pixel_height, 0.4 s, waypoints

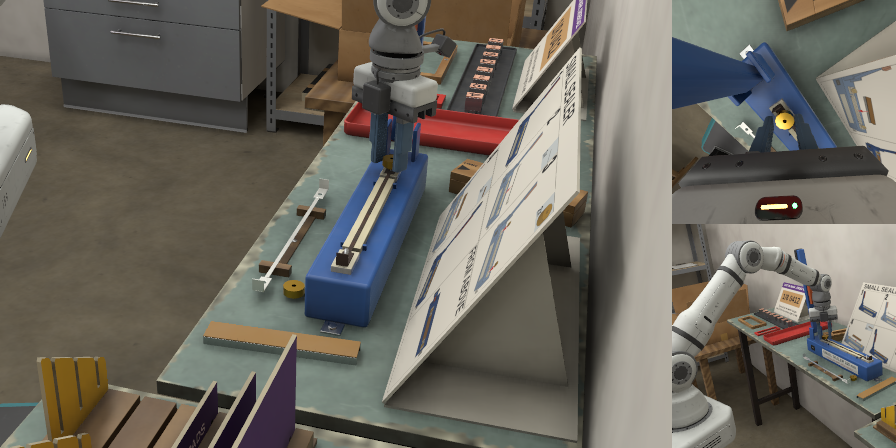R 92 505 1135, 0 100 0, 70 0 -71, 30. Base. Camera 592, 2 47 88, 100 -4 0

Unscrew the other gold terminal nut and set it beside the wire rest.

R390157086500466500490 B500500500
